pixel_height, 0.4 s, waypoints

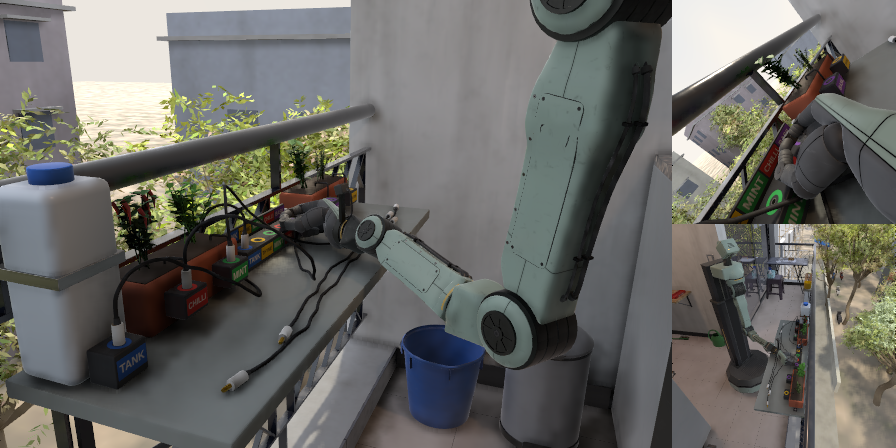R -117 317 1105, -96 17 22, 22 -4 98, 0, tips 21 50 129, 26 61 131, 7 53 77, -14 52 68. Base. Camera 371, 0 28 96, 100 0 0

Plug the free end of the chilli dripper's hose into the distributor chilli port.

R275223043495498502500t507530476i507472476m502500499r500500500 B500500500
